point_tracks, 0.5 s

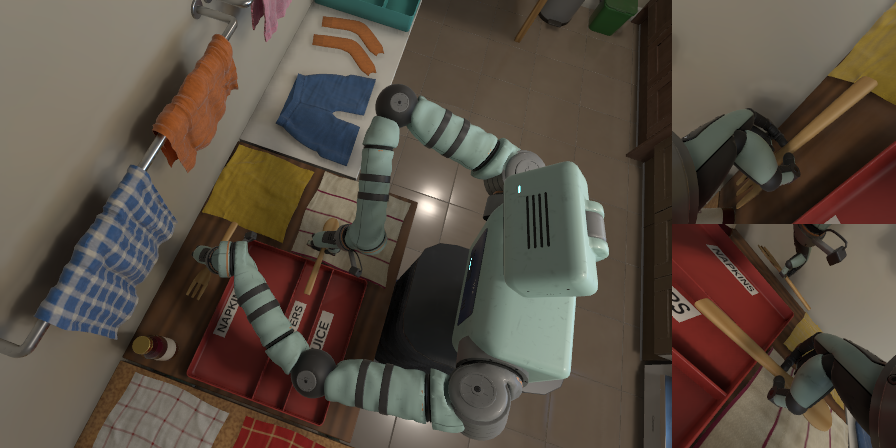R -37 71 1006, -8 37 92, -95 -32 4, 4, tips 15 27 90, 15 49 91, 5 38 54. L -321 99 972, -8 38 92, 94 33 -5, 4, tips 14 -26 90, 16 -49 92, 5 -37 54. Base. Camera 1024, 8 -37 -92
0: (323.7, 234.0, 0.895)
1: (325.5, 250.9, 1.006)
2: (317.0, 248.0, 1.007)
3: (0.015, 0.027, 0.090)
4: (0.015, 0.049, 0.091)
5: (0.005, 0.038, 0.054)
10: (199.9, 246.3, 0.861)
11: (215.8, 262.7, 0.971)
12: (207.2, 259.6, 0.972)
13: (0.014, -0.026, 0.090)
14: (0.016, -0.049, 0.092)
15: (0.005, -0.037, 0.054)
base: (0.000, 0.000, 0.000)

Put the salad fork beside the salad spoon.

0: (323.7, 233.6, 0.896)
1: (324.8, 250.4, 1.006)
2: (317.6, 247.9, 1.007)
3: (0.015, 0.030, 0.088)
4: (0.016, 0.045, 0.090)
10: (200.1, 246.0, 0.862)
11: (215.2, 262.2, 0.972)
12: (208.0, 259.6, 0.973)
13: (0.014, -0.029, 0.089)
14: (0.016, -0.045, 0.090)
base: (-0.081, -0.103, 0.000)
